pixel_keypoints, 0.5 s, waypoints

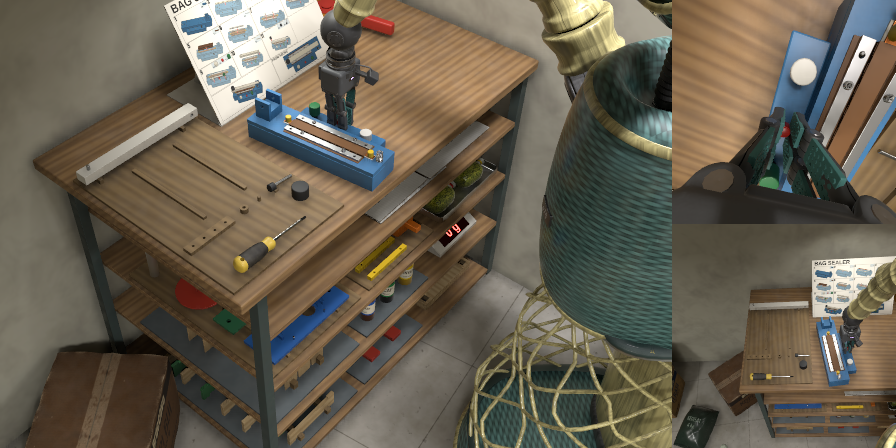R 10 -242 1974, 0 71 70, -56 58 -59, 10. Base. Camera 1276, 0 -71 -70

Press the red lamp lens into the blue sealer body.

R504279503506340502500348504 B500500500
